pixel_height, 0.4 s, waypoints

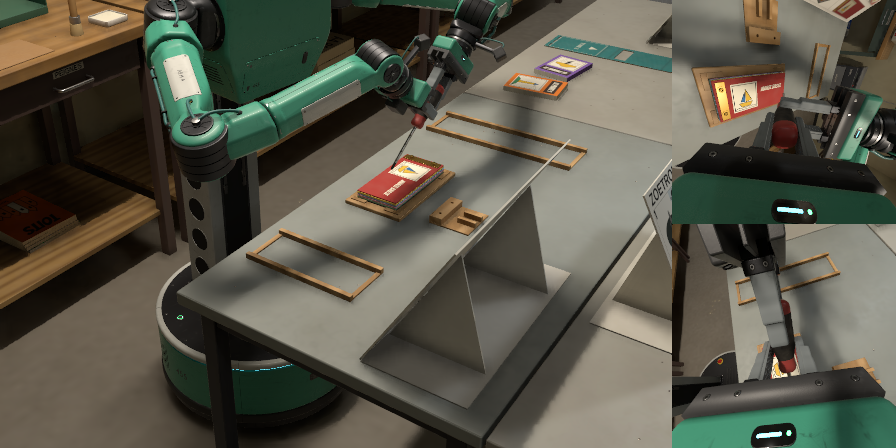R 180 723 1593, 49 70 52, 73 0 -68, 31. L 194 705 1610, -47 70 -53, -49 -71 -51, 28. Base. Camera 897, 0 53 85, 100 0 0

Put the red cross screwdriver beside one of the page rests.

R422110174500500500490 L429099192500500500531 B500500500
